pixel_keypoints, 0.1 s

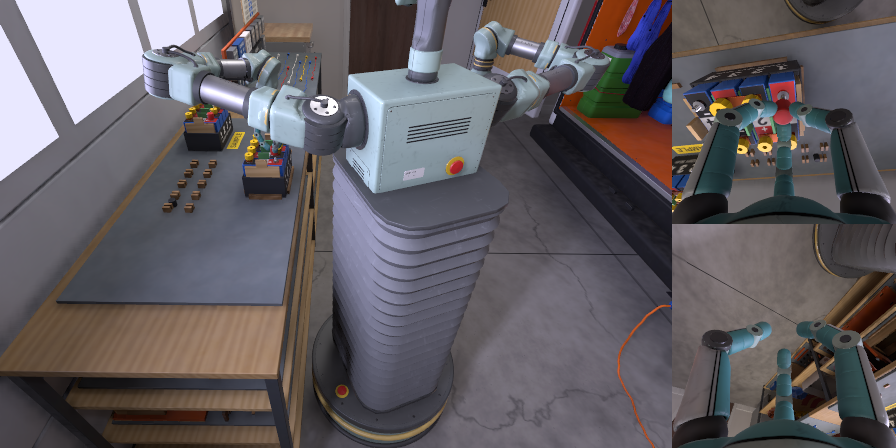R 468 -384 1249, -1 77 64, -100 0 -2, 34, tips 0 -25 146, 22 12 147, -22 12 147. L -198 -246 1142, -1 77 64, 37 60 -71, 18, tips 0 15 146, 15 -9 146, -15 -9 146. Base. Camera 729, 1 -77 -64

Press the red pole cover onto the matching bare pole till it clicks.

R642281500641334500624334500t500500500i500501500m499500500 L434331503439387507437382498t500493497i490505495m510505495 B500500500
